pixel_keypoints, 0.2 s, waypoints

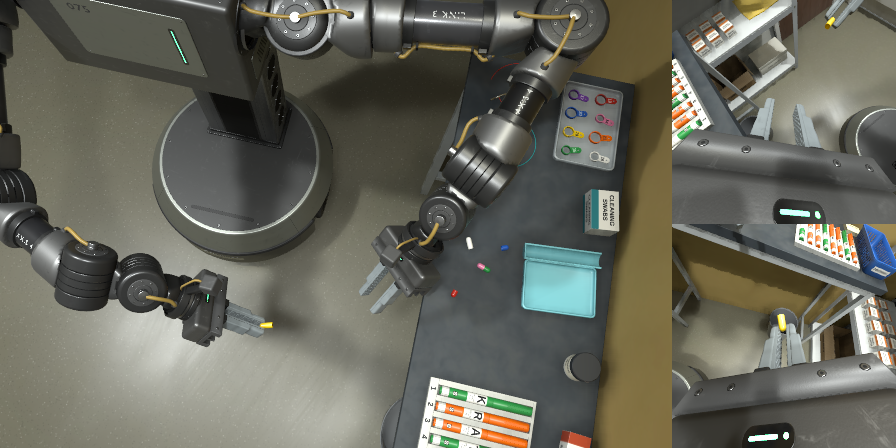R -136 172 1012, 77 40 49, 3 75 -66, 9. L 62 123 1001, -51 69 52, -47 -73 50, 28. Camera 1085, 0 -26 -97

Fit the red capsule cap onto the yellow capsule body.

R355617498419642494417661499 L602526499553584497570615501
